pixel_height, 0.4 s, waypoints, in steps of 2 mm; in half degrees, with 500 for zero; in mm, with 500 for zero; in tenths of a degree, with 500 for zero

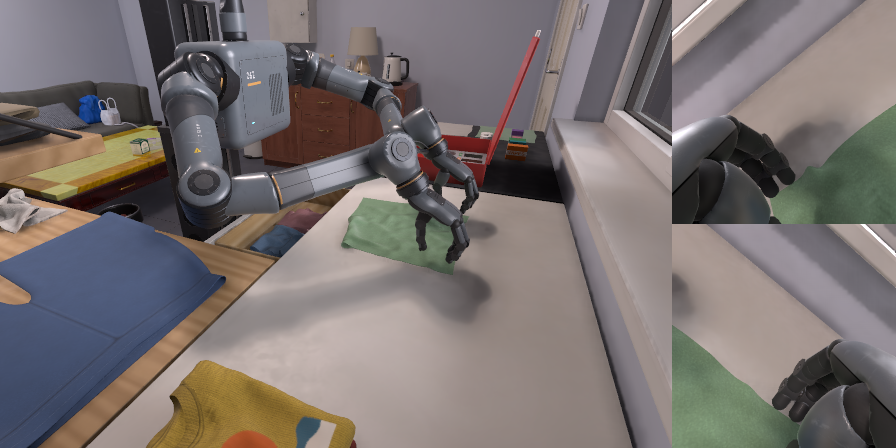R 211 400 652, 0 100 0, 92 0 -39, 41, tips 17 18 124, 26 75 125, 6 76 125, -15 76 121. L 299 398 857, 0 100 -1, -92 1 40, 42, tips 17 -18 124, 26 -76 125, 6 -76 125, -15 -76 121. Base. Camera 1199, 0 47 88, 100 0 0

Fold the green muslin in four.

R435256389500500499501t500500500i500499500m500500500r500500500 L449211390499500501499t500500500i500500500m500500500r500500500 B500500500
